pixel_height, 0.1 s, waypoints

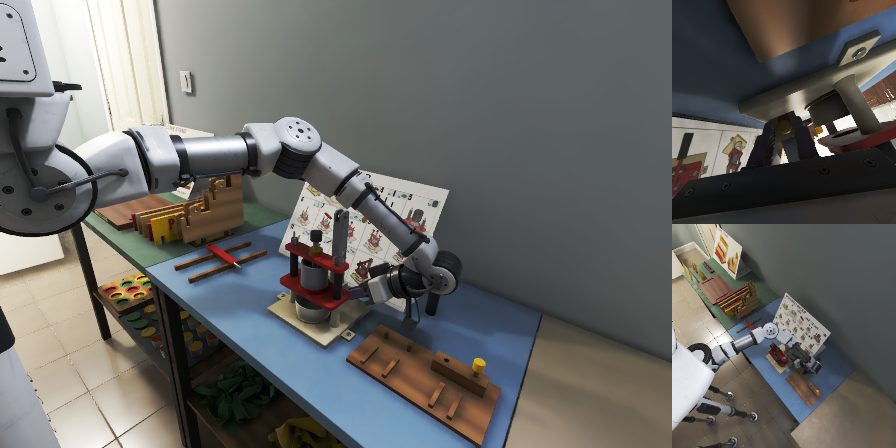R 57 421 602, -71 56 43, -61 -17 -77, 26. Base. Camera 456, 2 38 92, 100 -6 0

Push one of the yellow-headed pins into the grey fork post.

R361292052499500498500 B500499500
